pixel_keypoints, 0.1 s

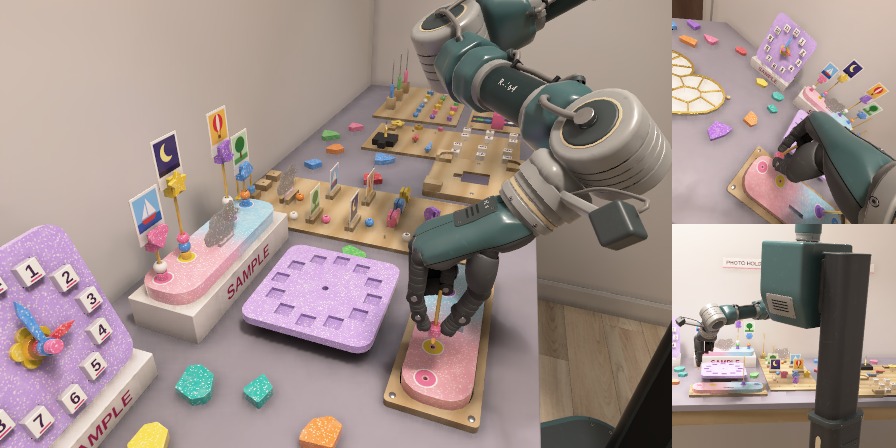R 101 98 461, -9 88 46, -98 -16 12, 2, tips 16 34 125, 16 58 126, 7 45 63, -10 43 56, -22 42 51. Base. Camera 1255, 1 -85 -52

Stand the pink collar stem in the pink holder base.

R620494511606651510588646509t501510497i502490497r500500500l500500500 B500500500
